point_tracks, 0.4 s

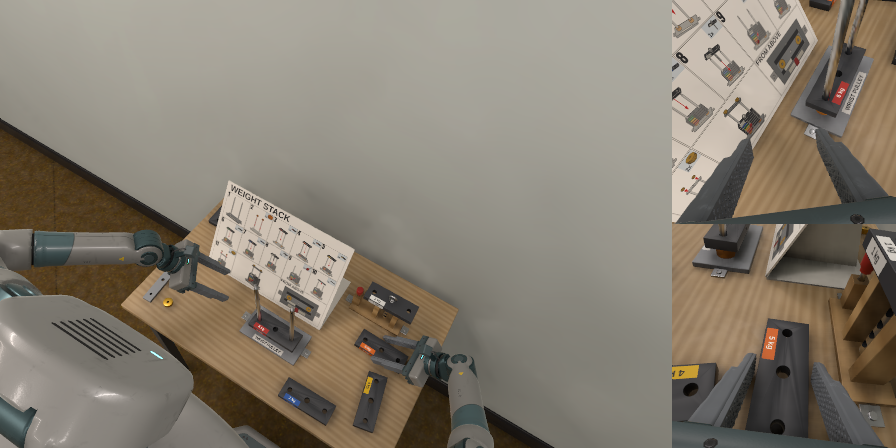R 135 367 1328, -70 -2 71, 54 -67 51, 64. L -317 170 1283, 54 43 72, 7 83 -55, 72. Base. Camera 2047, 9 -56 -83
0: (415.2, 358.1, 1.242)
1: (374.1, 360.5, 1.306)
2: (388.0, 337.2, 1.349)
10: (189.9, 267.9, 1.197)
11: (221.7, 298.3, 1.258)
12: (223.8, 268.8, 1.309)
base: (0.000, 0.000, 0.000)

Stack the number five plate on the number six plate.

0: (415.7, 357.0, 1.236)
1: (376.0, 356.8, 1.305)
2: (386.8, 338.6, 1.338)
10: (189.9, 267.8, 1.197)
11: (221.7, 298.2, 1.258)
12: (223.8, 268.8, 1.309)
